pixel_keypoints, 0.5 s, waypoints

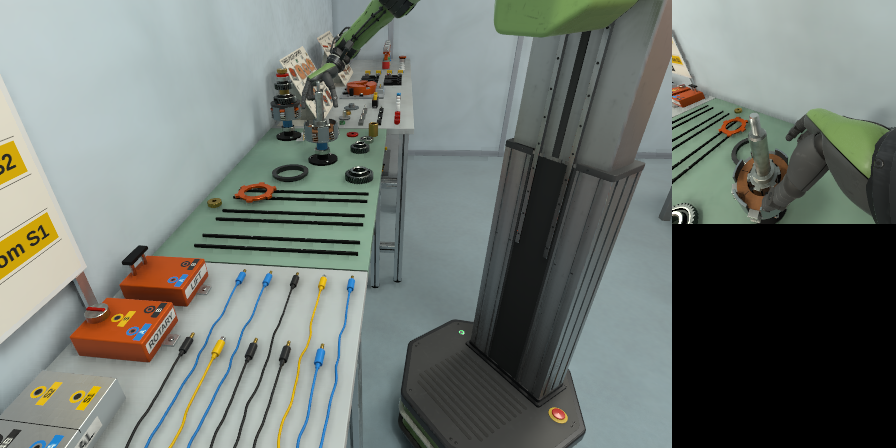R -54 -388 1293, 6 100 -3, -100 6 -3, 61, tips 15 -5 124, 15 99 125, 6 44 75, -10 40 66. Base. Camera 1303, -4 -86 -51

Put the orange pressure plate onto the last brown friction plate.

R455258489464315488443315505t500502500i500498500m500500499r500500500 B500500500
